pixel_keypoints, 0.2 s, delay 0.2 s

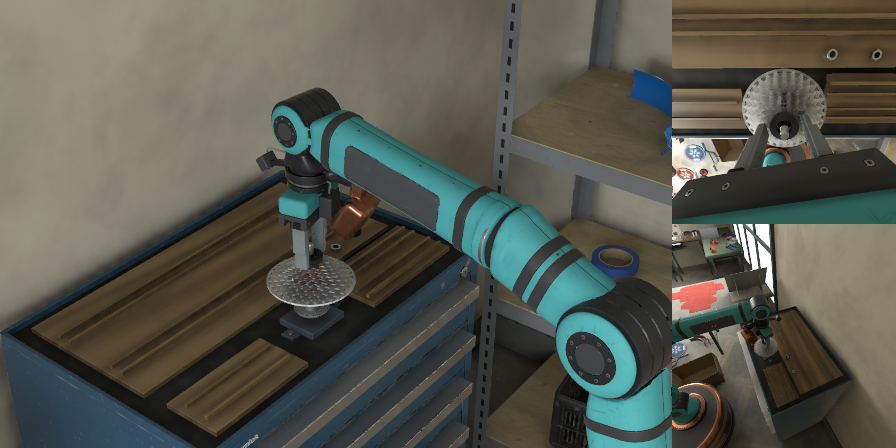R -39 43 1732, 1 85 52, 44 -47 77, 46. Camera 1073, -1 -85 -52

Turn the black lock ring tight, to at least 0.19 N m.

R472440500482556500466525501
